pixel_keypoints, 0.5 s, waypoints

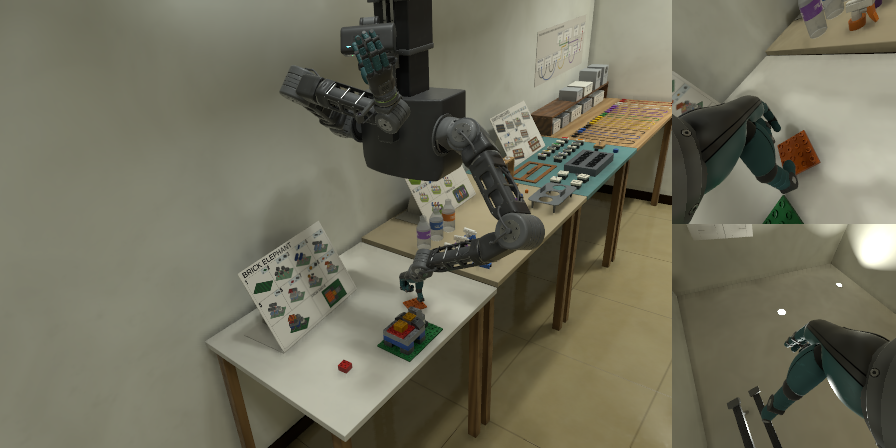R 53 -426 1207, -47 -86 -21, 7 19 -98, 96, tips 15 -12 123, 21 106 124, 4 106 125, -13 107 122. L 277 256 1812, 11 89 44, 39 37 -84, 34, tips 15 -13 110, 15 -80 111, 7 -43 74, -10 -40 66. Base. Camera 1862, -11 -89 -44

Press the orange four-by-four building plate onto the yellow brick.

R544299500t500500500 L576577508580623511574614506t500500500i500500500m500500500r500500500 B500500500
